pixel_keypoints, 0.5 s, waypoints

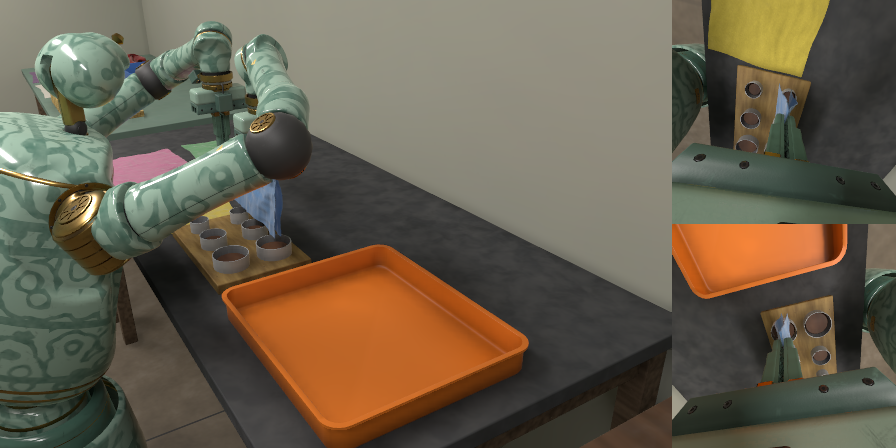R -121 -93 1171, 4 91 41, -87 23 -43, 3. L -248 -180 1373, 3 91 41, 87 -22 43, 2. Base. Camera 606, -4 -91 -41

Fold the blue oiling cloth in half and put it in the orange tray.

R430331500441423501428427499 L381296501393376501380379499 B493349501
